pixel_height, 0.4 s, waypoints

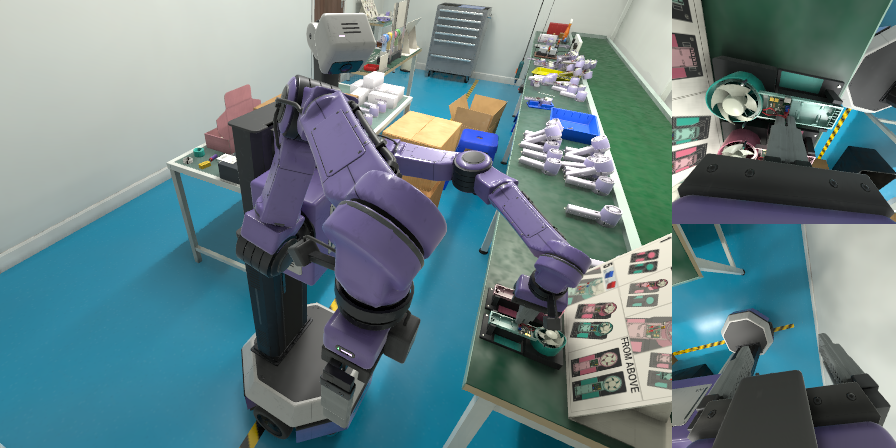R 45 377 210, 0 100 0, -50 0 -87, 94. L 477 660 515, 7 99 14, -90 0 43, 2. Base. Camera 720, 3 61 79, 100 -5 0

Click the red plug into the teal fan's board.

R358371344 L521318056500500500498 B500500500
